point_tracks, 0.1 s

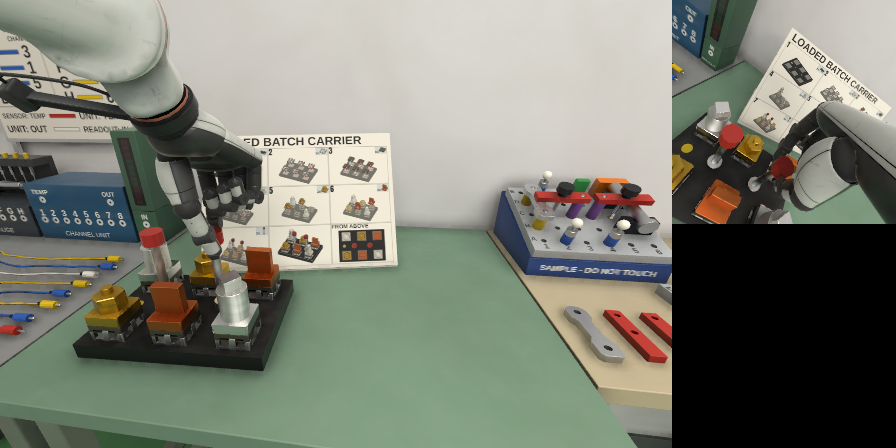R -184 21 469, 1 91 41, 10 -41 91, 9, tips 11 45 176, 31 88 179, 9 63 98, -14 59 88, -31 58 79. Base. Camera 1180, -1 -92 -40
0: (196.3, 157.0, 0.419)
1: (207.3, 241.9, 0.456)
2: (216.2, 232.9, 0.482)
3: (0.011, 0.045, 0.176)
4: (0.031, 0.088, 0.179)
5: (0.009, 0.063, 0.098)
6: (-0.014, 0.059, 0.088)
7: (-0.031, 0.058, 0.079)
base: (0.000, 0.000, 0.000)

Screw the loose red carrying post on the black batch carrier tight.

0: (196.1, 156.6, 0.419)
1: (208.6, 240.1, 0.459)
2: (214.7, 234.0, 0.477)
3: (0.023, 0.052, 0.174)
4: (0.024, 0.080, 0.176)
7: (-0.030, 0.058, 0.079)
